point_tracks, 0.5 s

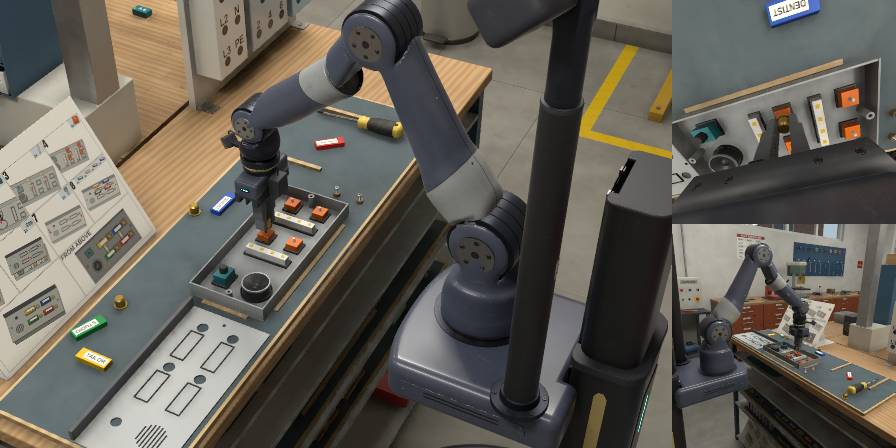R -130 -8 1933, 2 77 64, 47 -57 68, 17. Base. Camera 1293, -2 -77 -64
0: (260.0, 165.9, 1.856)
1: (259.0, 224.2, 1.921)
2: (269.2, 212.8, 1.945)
base: (0.000, 0.000, 0.000)

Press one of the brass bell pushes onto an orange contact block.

0: (259.9, 170.2, 1.862)
1: (261.2, 225.5, 1.932)
2: (266.7, 219.3, 1.946)
